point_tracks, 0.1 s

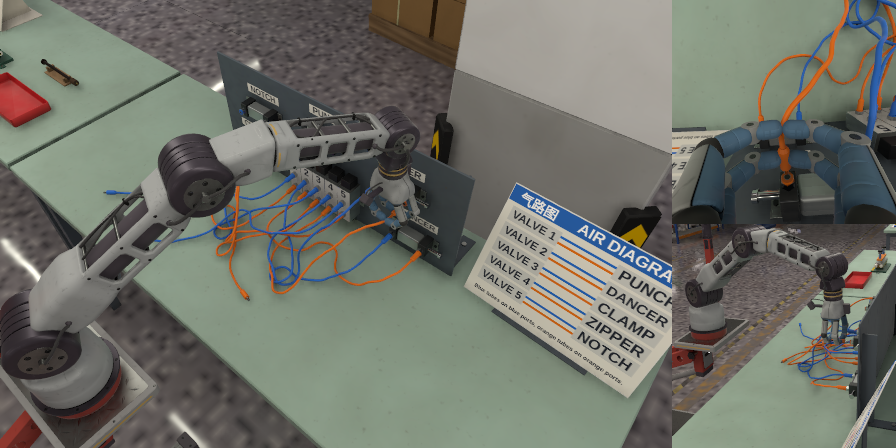R 124 -14 1183, 5 64 77, -70 -52 48, 0, tips 18 -9 130, 18 7 129, -18 11 131, -18 -11 131. Base. Camera 1089, -2 -67 -74
0: (391.4, 179.7, 1.091)
1: (393.1, 219.2, 1.178)
2: (386.4, 214.6, 1.188)
3: (0.018, -0.009, 0.130)
4: (0.018, 0.007, 0.129)
5: (-0.018, 0.011, 0.131)
6: (-0.018, -0.011, 0.131)
base: (0.000, 0.000, 0.000)

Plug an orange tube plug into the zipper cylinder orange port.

0: (394.0, 177.3, 1.096)
1: (395.5, 216.9, 1.182)
2: (388.9, 212.4, 1.192)
3: (0.018, 0.005, 0.120)
4: (0.018, -0.014, 0.114)
5: (-0.018, -0.015, 0.113)
6: (-0.018, 0.015, 0.112)
